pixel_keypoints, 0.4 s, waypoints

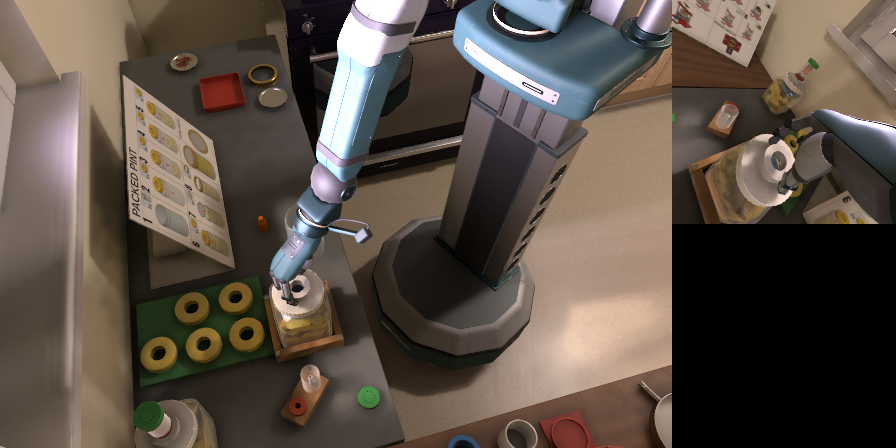R -74 117 985, 2 57 82, -76 55 -36, 18, tips -7 23 124, 36 68 126, 6 44 69. Base. Camera 1828, -2 -57 -82

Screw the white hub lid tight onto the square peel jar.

R454541500465586497455596503t512508501i491491497m500500499 B500500500
